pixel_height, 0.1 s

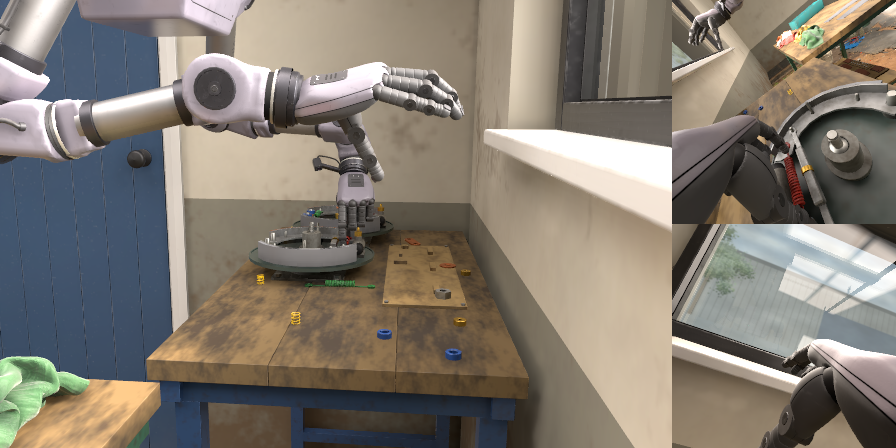R 87 36 712, 72 67 18, 69 -68 -25, 96, tips 15 -12 123, 26 105 124, 5 106 125, -16 106 122, -40 102 103. L 24 272 1276, 1 100 0, 0 0 100, 49, tips 14 0 124, 24 -85 126, 5 -44 68, -11 -40 60, -27 -39 55. Base. Camera 346, 0 19 98, 100 0 0

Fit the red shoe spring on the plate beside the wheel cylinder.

R411138310i500500500 L346236074500500500501t501497500i501495499m500500506r500500505l500501503 B500500500
